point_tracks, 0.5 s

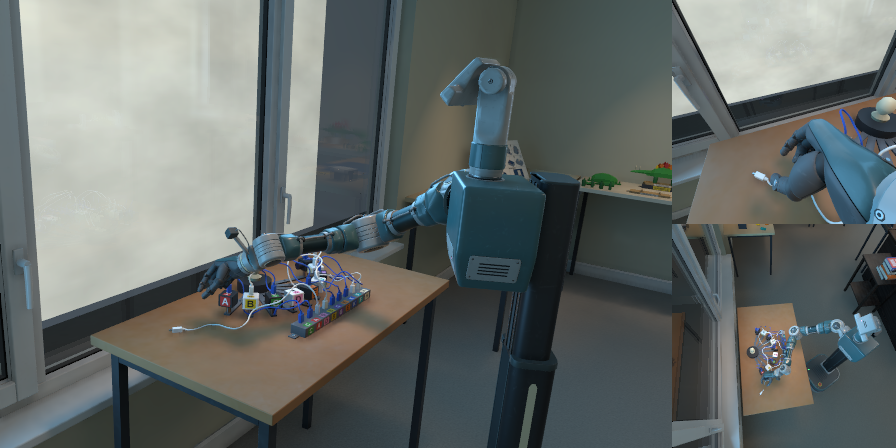R -351 177 1552, -65 75 -9, -43 -27 86, 17, tips 14 24 124, 15 69 125, 6 43 74, -10 41 66, -22 39 59. Base. Camera 714, 7 -96 -26
0: (232.8, 255.4, 1.562)
1: (204.4, 292.3, 1.536)
2: (201.2, 287.2, 1.568)
3: (0.014, 0.024, 0.124)
4: (0.015, 0.069, 0.125)
5: (0.006, 0.043, 0.074)
6: (-0.010, 0.041, 0.066)
7: (-0.022, 0.039, 0.059)
base: (0.000, 0.000, 0.000)

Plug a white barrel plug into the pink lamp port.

0: (230.9, 276.6, 1.568)
1: (199.4, 311.0, 1.546)
2: (197.8, 305.5, 1.579)
3: (0.015, 0.024, 0.124)
7: (-0.021, 0.039, 0.059)
